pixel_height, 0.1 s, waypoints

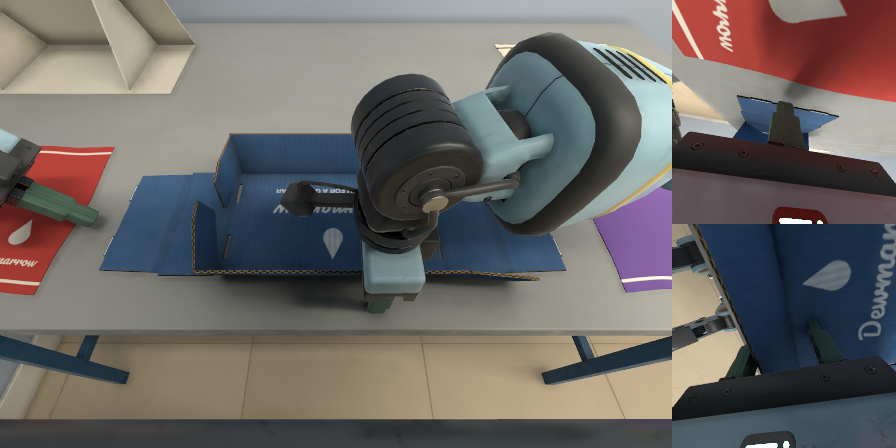R 48 349 156, -1 100 1, -1 -1 100, 60. L -337 337 240, 64 76 0, 0 0 100, 0. Base. Head 0 56. Camera 363, 0 83 56, 100 0 0

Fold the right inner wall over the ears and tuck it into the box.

R374278010499500500501 L084215026500500501501 B500500500 E500498
